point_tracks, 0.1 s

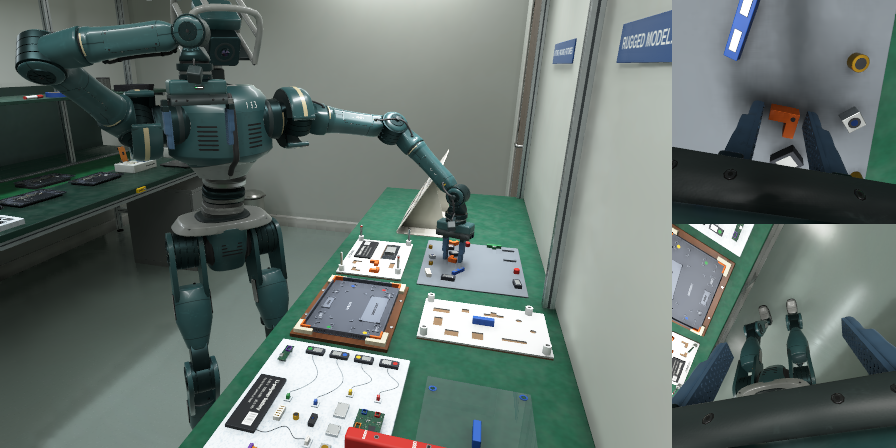R -278 -172 974, 0 95 32, -88 15 -45, 110. L 381 107 1536, 0 95 32, -81 -19 56, 40. Base. Camera 616, 0 -95 -32
0: (195.0, 79.1, 0.936)
1: (231.1, 137.7, 1.003)
2: (167.5, 142.1, 0.945)
10: (454.8, 221.1, 1.497)
11: (443.2, 253.9, 1.553)
12: (460.8, 258.1, 1.519)
base: (0.000, 0.000, 0.000)

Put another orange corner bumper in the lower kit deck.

0: (195.0, 79.1, 0.936)
1: (231.1, 137.7, 1.004)
2: (167.5, 142.1, 0.945)
10: (454.8, 221.0, 1.497)
11: (448.9, 255.3, 1.542)
12: (454.8, 256.7, 1.530)
